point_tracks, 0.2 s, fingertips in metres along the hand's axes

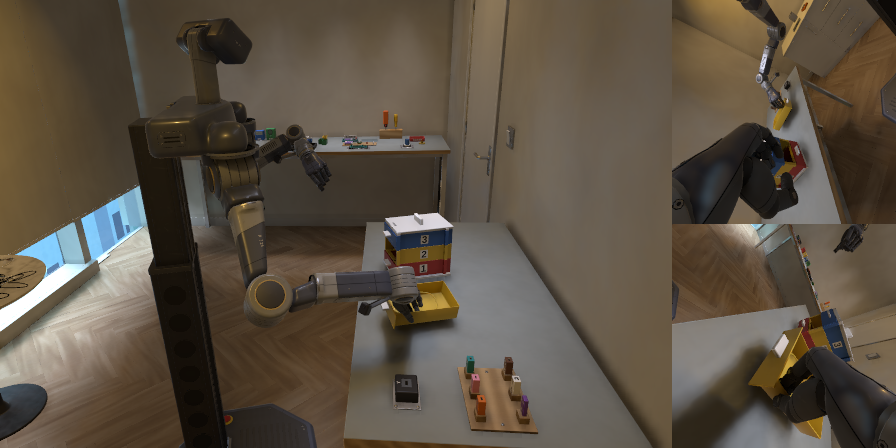R 193 245 1214, 42 75 51, -23 -45 86, 0, tips 15 35 124, 21 47 125, 4 49 125, -12 45 121, -28 49 109. L -46 -119 1627, 47 84 27, -15 -23 96, 12, tips 17 -28 106, 18 -66 108, 6 -43 74, -10 -40 66, -22 -39 59. Base. Camera 1570, -4 -93 -36
0: (391.2, 283.8, 1.153)
1: (408.5, 316.7, 1.206)
2: (405.8, 312.1, 1.223)
3 thumb: (0.015, 0.035, 0.124)
4 index: (0.021, 0.047, 0.125)
5 middle: (0.004, 0.049, 0.125)
6 ring: (-0.012, 0.045, 0.121)
7 little: (-0.028, 0.049, 0.109)
10: (305.7, 160.7, 1.594)
11: (321.6, 189.3, 1.643)
12: (322.7, 190.7, 1.612)
13 thumb: (0.017, -0.028, 0.106)
14 index: (0.018, -0.066, 0.108)
15 middle: (0.006, -0.043, 0.074)
16 ring: (-0.010, -0.040, 0.066)
17 little: (-0.022, -0.039, 0.059)
base: (0.000, 0.000, 0.000)

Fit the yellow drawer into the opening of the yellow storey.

0: (379.2, 273.6, 1.171)
1: (397.2, 306.8, 1.222)
2: (394.6, 302.5, 1.239)
3 thumb: (0.023, 0.083, 0.095)
4 index: (0.017, 0.022, 0.110)
5 middle: (0.005, 0.036, 0.118)
6 ring: (-0.011, 0.041, 0.119)
10: (305.5, 160.7, 1.594)
11: (321.4, 189.2, 1.643)
12: (322.5, 190.6, 1.612)
13 thumb: (0.017, -0.027, 0.107)
14 index: (0.017, -0.067, 0.108)
15 middle: (0.006, -0.043, 0.073)
16 ring: (-0.010, -0.040, 0.065)
17 little: (-0.021, -0.039, 0.059)
